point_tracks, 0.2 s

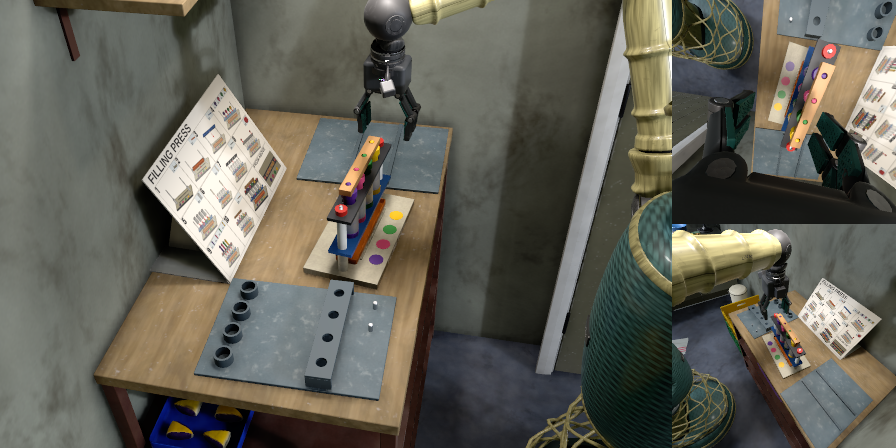R 101 -195 1446, 4 75 66, -94 -20 28, 80. Camera 1140, -3 -75 -66
0: (386.6, 70.3, 1.367)
1: (410.7, 128.4, 1.432)
2: (362.0, 120.3, 1.460)

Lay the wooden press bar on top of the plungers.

done
